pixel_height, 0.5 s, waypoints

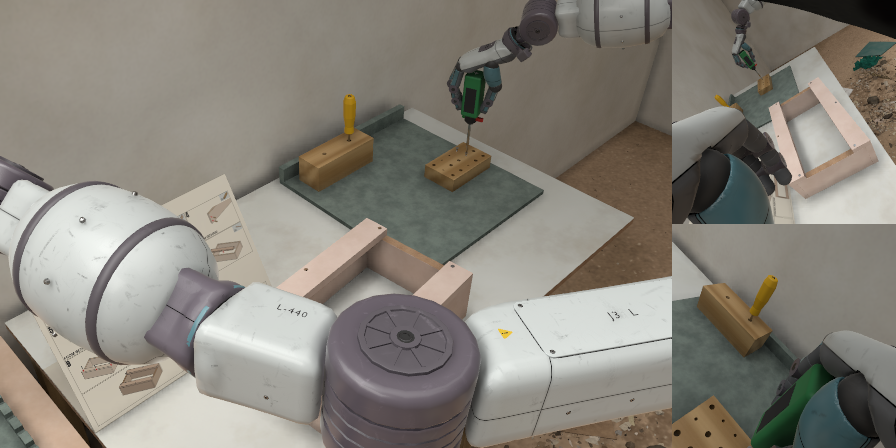R 328 882 1529, 0 100 0, -90 0 44, 35, tips 24 29 153, 34 85 155, 9 85 154. L -252 671 657, -1 100 0, -59 0 -81, 51, tips 21 -22 153, 30 -93 155, 6 -93 155. Base. Camera 1078, 0 63 77, 100 0 0

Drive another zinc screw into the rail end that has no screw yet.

R471104191500500500485t504542484i497477493m499481492 L136302407500500500501t500500500i500500500m499500500 B500500500
